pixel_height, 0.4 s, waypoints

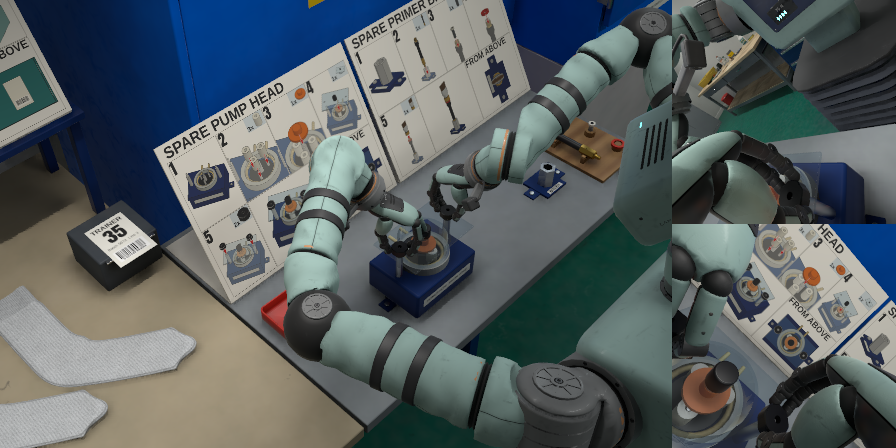R 163 1031 1043, -1 100 0, -65 0 76, 23, tips 12 21 104, 21 56 105, 6 58 105. L 76 1031 959, 1 100 1, -100 1 -2, 22, tips 14 -22 105, 22 -56 106, 4 -58 106. Base. Camera 1160, -2 71 70, 100 3 0

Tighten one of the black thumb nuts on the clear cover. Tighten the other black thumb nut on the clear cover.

R448209129499413500513t500493500i500507500m500504500 L399246129499413501512t499506500i499493500m501495500 B500500500
